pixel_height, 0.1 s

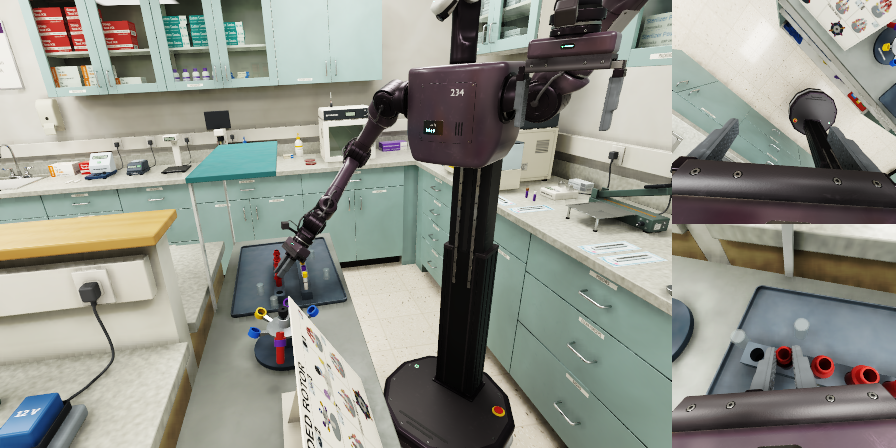R -224 601 1110, -61 71 -35, -49 1 87, 18. L 353 75 601, 0 100 0, -72 0 70, 110. Base. Camera 684, -2 36 93, 100 5 0

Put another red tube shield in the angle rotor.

R278269093500500500491 L559120608500500500500 B500500500
